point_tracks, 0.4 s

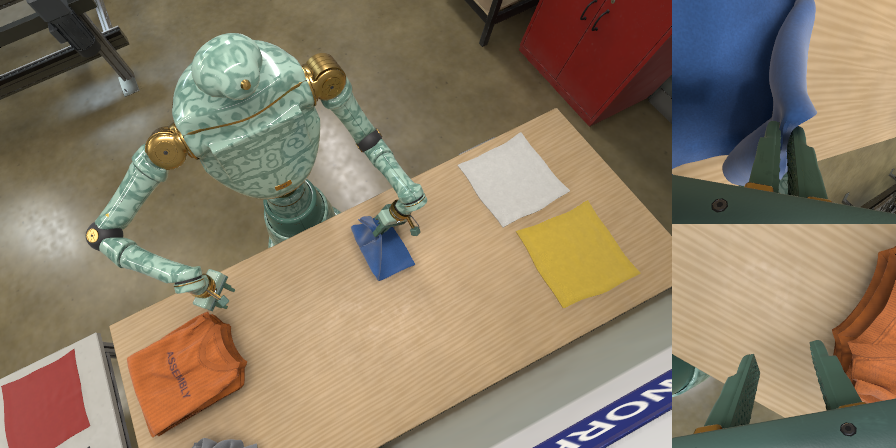R -349 235 1220, 25 40 88, -33 89 -31, 46. L 148 30 1335, -43 54 72, -79 15 -59, 8. Base. Camera 2189, -9 -36 -93
0: (205.2, 286.9, 1.115)
1: (230.2, 286.9, 1.230)
2: (221.6, 306.4, 1.210)
10: (396.0, 212.5, 1.249)
11: (374.3, 232.4, 1.327)
12: (380.1, 231.0, 1.344)
base: (0.000, 0.000, 0.000)

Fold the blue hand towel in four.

0: (205.1, 287.0, 1.115)
1: (230.2, 287.0, 1.230)
2: (221.5, 306.4, 1.210)
10: (404.3, 211.4, 1.276)
11: (380.9, 231.2, 1.347)
12: (385.5, 230.4, 1.363)
